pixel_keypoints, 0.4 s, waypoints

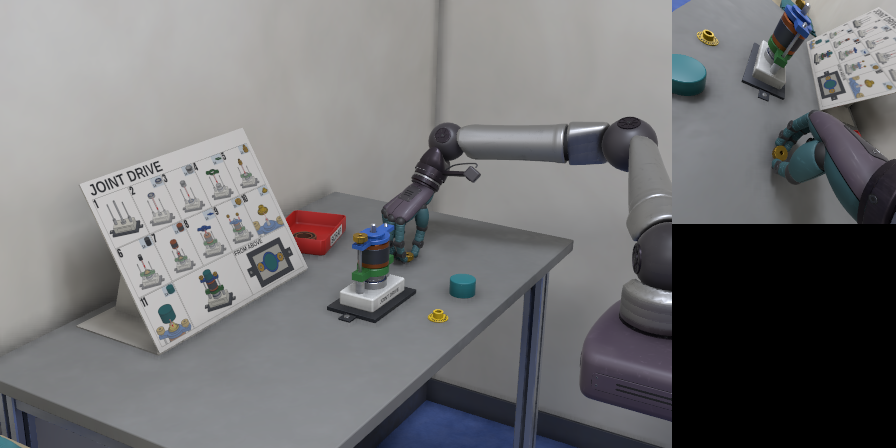R 142 58 1943, 0 94 35, -80 21 -57, 19, tips 15 29 124, 24 62 126, 6 62 125, -10 40 64, -21 39 58. Base. Camera 749, 0 -94 -35

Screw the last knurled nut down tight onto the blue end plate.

R571438495574522493565525497t501512497i499492498m500494498r500500497l501501496 B500500500
